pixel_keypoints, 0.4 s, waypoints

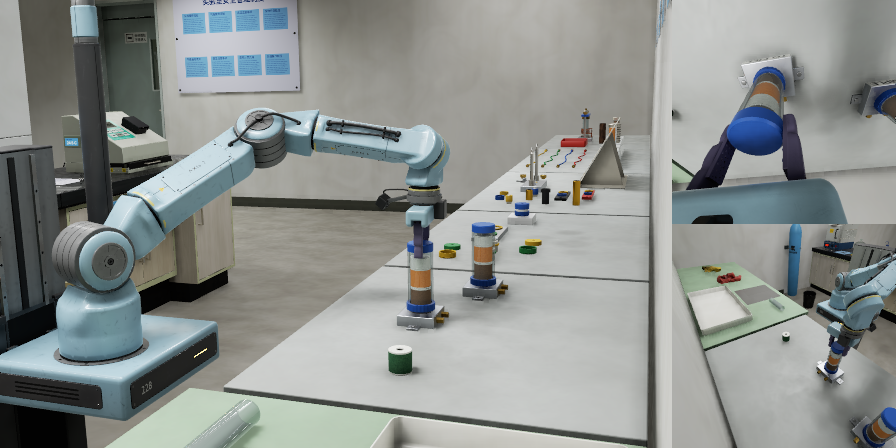R 178 44 1619, 2 98 20, 30 -19 93, 51. Camera 498, -3 -98 -18

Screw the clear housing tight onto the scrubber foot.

R596445491581537504610531478
